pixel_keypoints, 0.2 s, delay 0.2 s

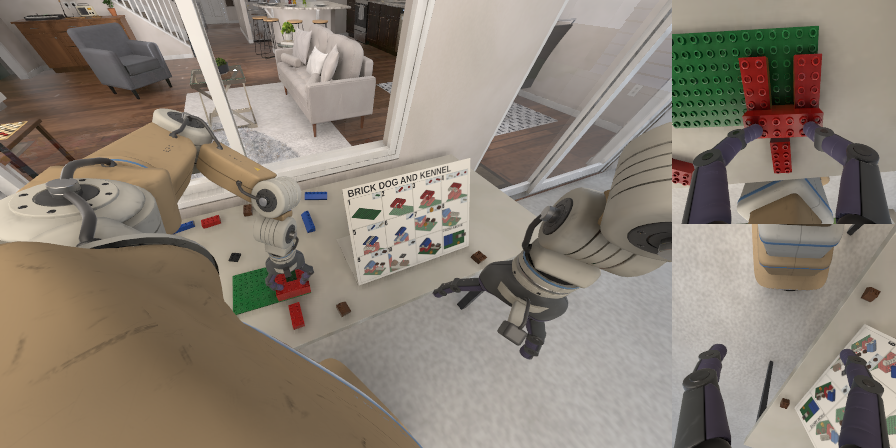R 247 163 385, 0 67 74, -74 -50 45, 126, tips 0 -74 146, 0 74 147. L -123 167 630, -1 66 75, 95 -22 20, 46, tips 0 30 145, 0 -32 145. Base. Head 42 48. Camera 639, 0 -67 -74

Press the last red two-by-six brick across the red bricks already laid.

R685591501689686501602600501 L449555509469584509442595504t500508503i500497504 B500500500 E499500
